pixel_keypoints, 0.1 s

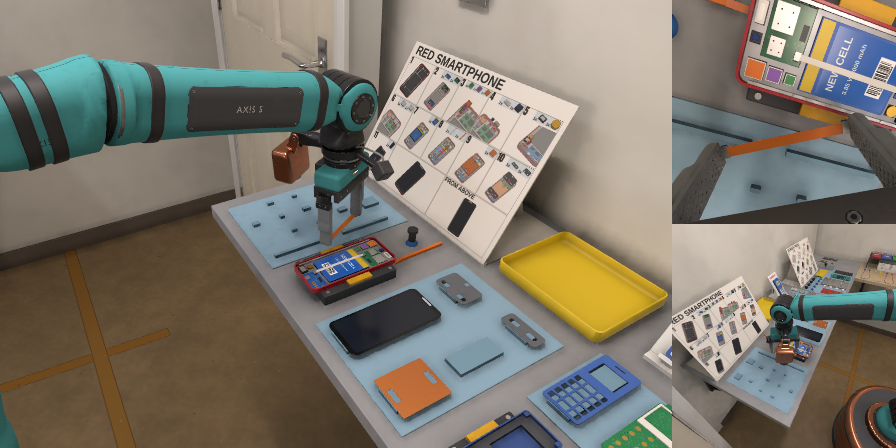R 10 -3 953, -1 84 54, -48 47 -74, 101. Camera 594, 0 -82 -57

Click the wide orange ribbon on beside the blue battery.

R507423461527496458483538473
